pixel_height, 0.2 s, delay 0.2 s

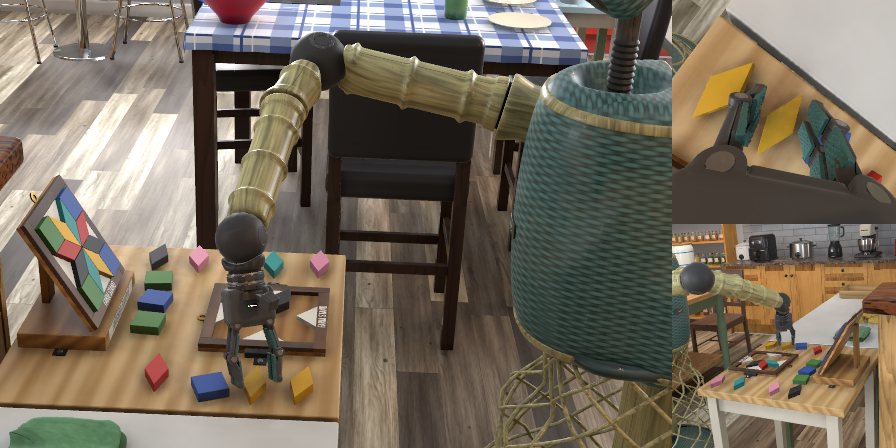R -102 982 1493, 13 91 -39, -95 0 -32, 53. Camera 1021, 1 42 91, 100 -3 0

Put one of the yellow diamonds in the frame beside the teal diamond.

R254373039500500500474
